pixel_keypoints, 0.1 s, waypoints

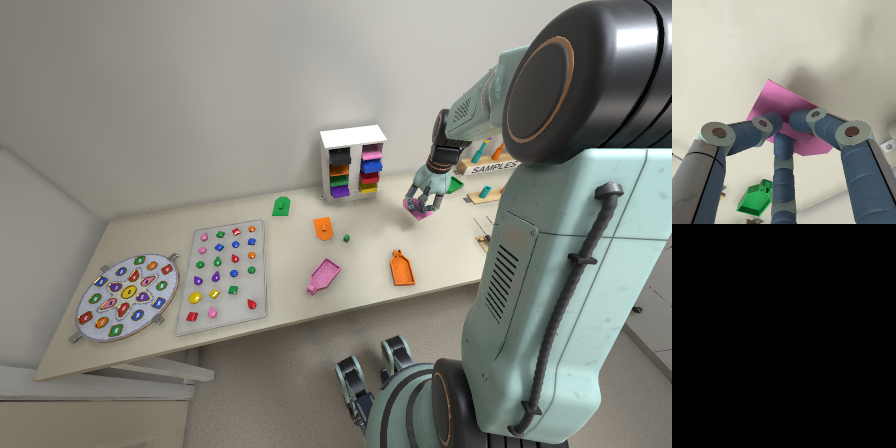R 255 -52 689, 0 61 80, -50 -69 53, 8, tips 0 -10 146, 12 7 146, -11 6 147. Base. Camera 612, 0 -61 -79

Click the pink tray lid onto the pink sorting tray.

R577441465569488475563484463t500507496i489494494m512494494 B500499500
